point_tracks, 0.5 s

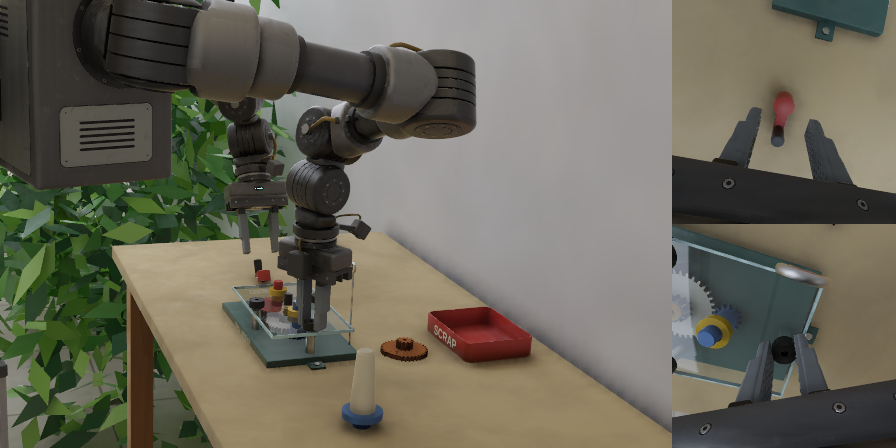R -36 146 1601, -5 96 27, 76 21 -62, 22. L -141 42 1965, 11 98 -16, -94 5 -34, 44. Base. Camera 627, 5 -96 -26
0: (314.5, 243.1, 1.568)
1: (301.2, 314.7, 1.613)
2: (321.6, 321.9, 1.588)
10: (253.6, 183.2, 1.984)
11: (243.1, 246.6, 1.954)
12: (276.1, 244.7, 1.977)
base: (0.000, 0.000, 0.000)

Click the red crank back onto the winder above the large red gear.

0: (312.9, 243.6, 1.566)
1: (311.8, 317.0, 1.607)
2: (306.8, 321.0, 1.589)
10: (253.1, 182.9, 1.984)
11: (242.6, 246.3, 1.954)
12: (275.7, 244.4, 1.976)
